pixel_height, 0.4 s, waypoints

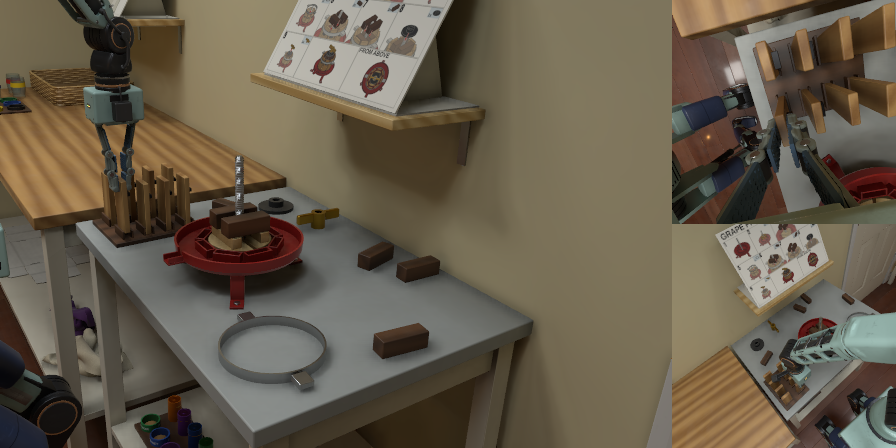R -408 421 1236, 0 100 0, 80 0 60, 11. Base. Camera 550, 2 37 93, 100 -5 0

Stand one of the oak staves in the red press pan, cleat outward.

R126159180498516500489 B500500500
